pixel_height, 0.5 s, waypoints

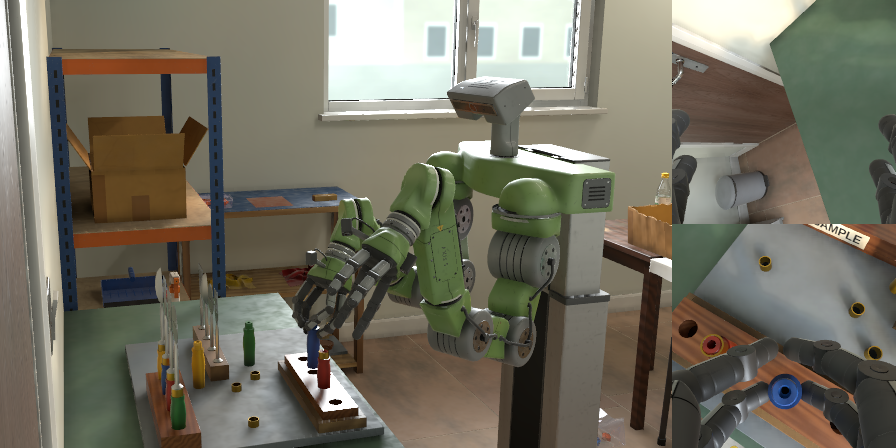R -50 588 1627, -37 82 -43, -76 0 65, 3, tips 18 -11 144, 18 8 143, -18 18 146, -18 -17 146. L 20 424 1249, -54 68 -50, 7 63 78, 126, tips 18 74 147, 18 -74 147, -18 -74 147, -18 74 147. Base. Camera 745, 0 22 97, 100 -1 0

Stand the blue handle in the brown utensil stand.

R309328153500500500499t500500500i500500500m500489496r500511496 L346310321500500500500 B500500500
